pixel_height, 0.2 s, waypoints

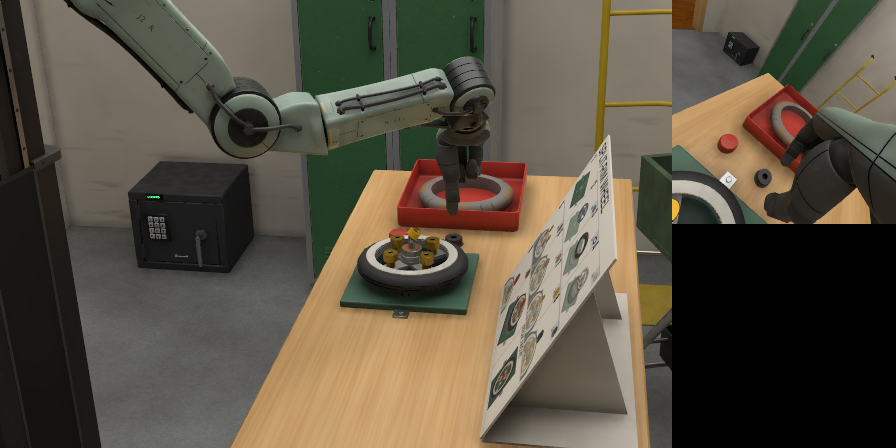R 163 700 1668, -1 100 -1, 9 1 100, 25, tips 19 25 149, 20 87 150, 8 52 89, -13 48 80. Camera 804, -2 41 91, 100 5 0

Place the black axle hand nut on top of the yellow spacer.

R459204079501497499499t500500500i500500500m500500500r500500499
